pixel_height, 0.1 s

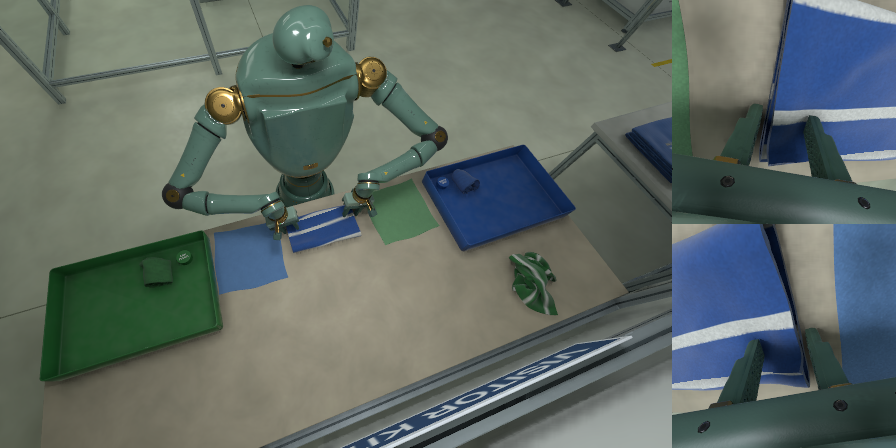R -136 1075 528, 23 97 6, -94 23 -26, 42. L 102 1075 602, -22 97 -6, -94 -23 -25, 42. Base. Camera 1094, 4 89 46, 100 -4 0

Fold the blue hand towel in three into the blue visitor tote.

R290228015501500497492 L349213016499500503495
